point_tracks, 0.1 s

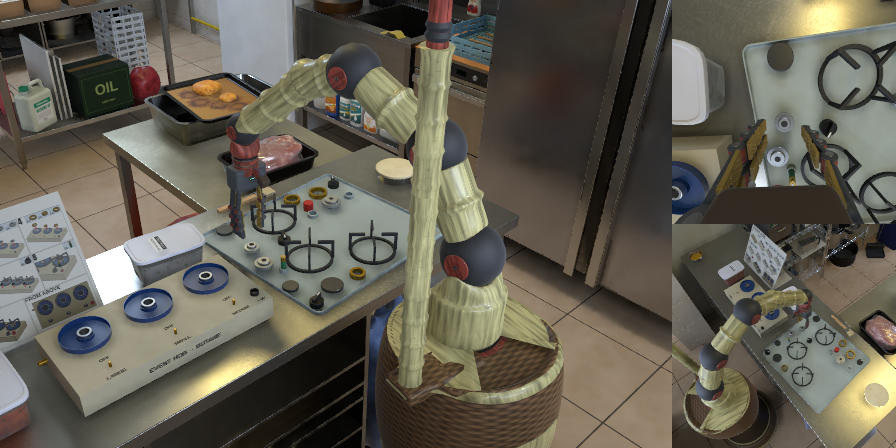R -229 1 1819, -1 84 54, 75 -34 56, 56. Camera 1960, 1 -84 -54
0: (246.1, 183.9, 1.755)
1: (236.7, 228.5, 1.798)
2: (260.3, 218.6, 1.840)

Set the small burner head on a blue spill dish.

0: (246.7, 191.1, 1.766)
1: (237.5, 235.1, 1.810)
2: (260.9, 224.9, 1.853)
